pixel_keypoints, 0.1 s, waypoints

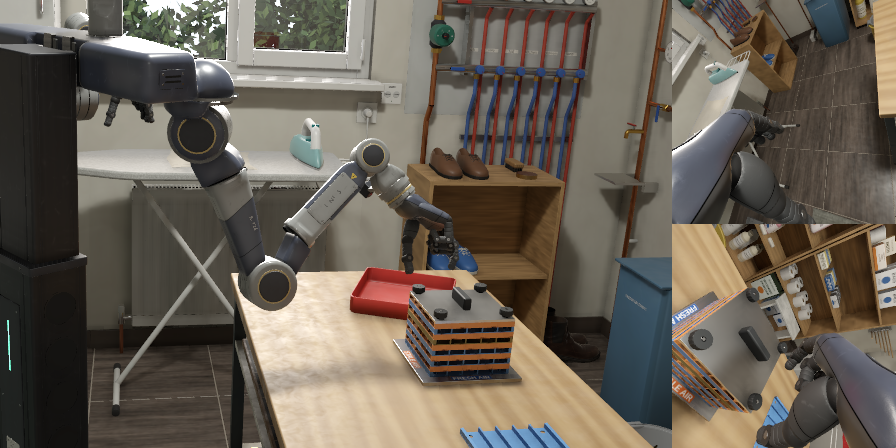R 182 80 1684, 8 98 -16, 95 -3 31, 50, tips 15 0 124, 15 86 120, 6 44 75, -10 40 66, -21 39 60. L -490 -248 2115, -6 96 27, -67 16 -72, 96, tips 15 12 123, 21 -106 124, 4 -106 125, -13 -107 122, -28 -104 102. Base. Camera 746, 6 -96 -28

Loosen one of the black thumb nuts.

R589509487594602481616597482t500516483i501486487m500500500r500500500l500500500 L294267500273346500314340500 B500500500
